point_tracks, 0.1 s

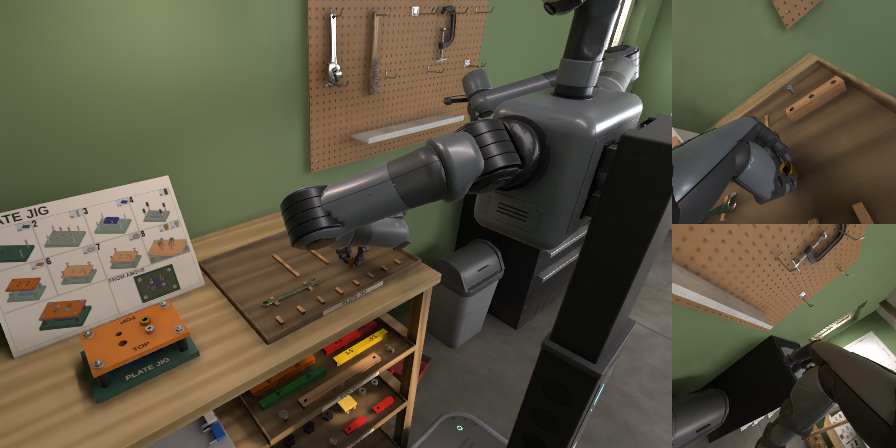R 479 -338 1407, 29 72 63, 28 -70 66, 96, tips 17 -13 122, 29 106 123, 6 107 125, -18 107 121. L 45 96 1161, -2 87 49, 75 34 -57, 14, tips 17 -31 123, 25 -62 124, 6 -60 124, -13 -40 60. Base. Camera 687, 1 -87 -49
0: (473.5, 90.5, 1.331)
1: (475.4, 132.6, 1.369)
2: (477.2, 114.2, 1.446)
3: (0.017, -0.013, 0.122)
4: (0.029, 0.106, 0.123)
5: (0.006, 0.107, 0.125)
6: (-0.018, 0.107, 0.121)
10: (353.0, 219.7, 1.102)
11: (355.9, 259.7, 1.151)
12: (346.7, 255.0, 1.170)
13: (0.017, -0.031, 0.123)
14: (0.025, -0.062, 0.124)
15: (0.006, -0.060, 0.124)
16: (-0.013, -0.040, 0.060)
base: (0.000, 0.000, 0.000)

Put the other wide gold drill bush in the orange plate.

0: (473.6, 90.5, 1.331)
1: (475.4, 132.5, 1.369)
2: (477.2, 114.1, 1.445)
4: (0.029, 0.106, 0.124)
10: (353.0, 213.8, 1.093)
11: (354.0, 253.5, 1.146)
12: (348.3, 250.7, 1.158)
13: (0.018, -0.041, 0.120)
14: (0.025, -0.056, 0.123)
15: (0.006, -0.054, 0.122)
16: (-0.013, -0.041, 0.057)
